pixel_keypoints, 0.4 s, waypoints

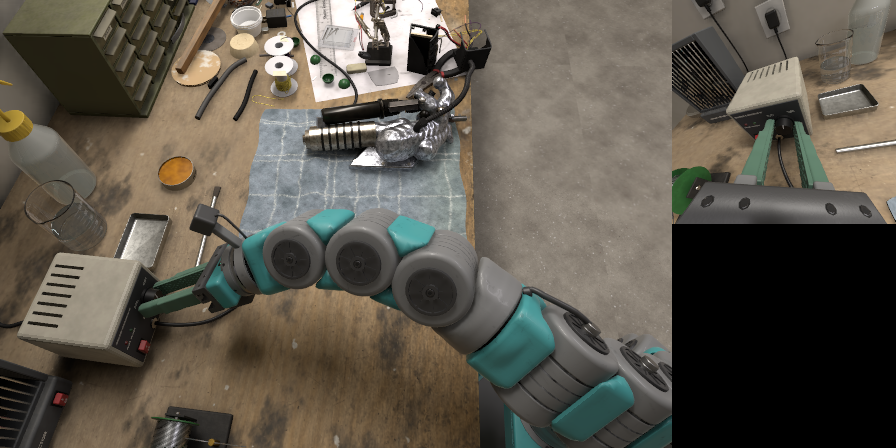R -232 96 593, -86 30 40, 16 -60 79, 28. Camera 1504, -8 -49 -87

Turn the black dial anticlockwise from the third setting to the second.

R387591478317627516326592485
